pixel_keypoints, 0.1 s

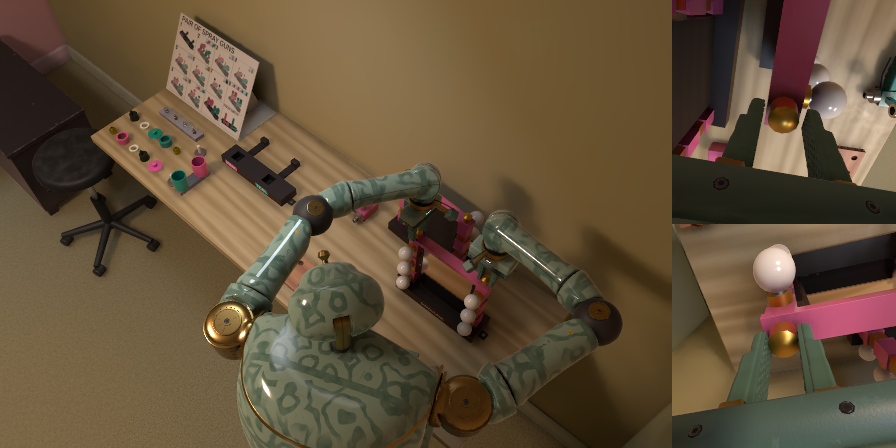R 378 136 1582, 3 59 80, -74 -53 42, 24. L 218 19 1678, 3 59 81, -72 57 -39, 34. Base. Camera 1641, -3 -59 -81

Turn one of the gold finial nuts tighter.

R657540500651584503646574498 L584468500579513504582506497 B500500500
